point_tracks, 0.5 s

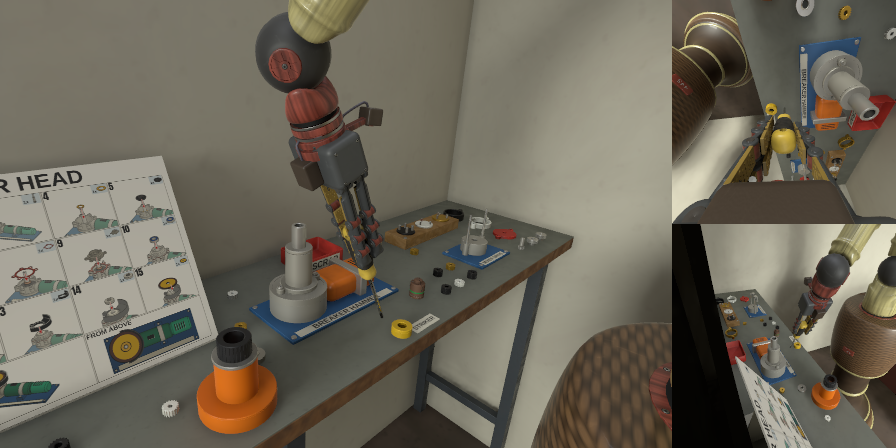R 32 29 612, 28 77 57, -62 -31 72, 31. Camera 411, 3 -93 -36
0: (333.5, 174.1, 0.544)
1: (368.5, 248.8, 0.594)
2: (345.7, 237.0, 0.631)

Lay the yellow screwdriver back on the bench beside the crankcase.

0: (332.2, 196.8, 0.535)
1: (353.6, 276.3, 0.583)
2: (331.8, 266.4, 0.609)
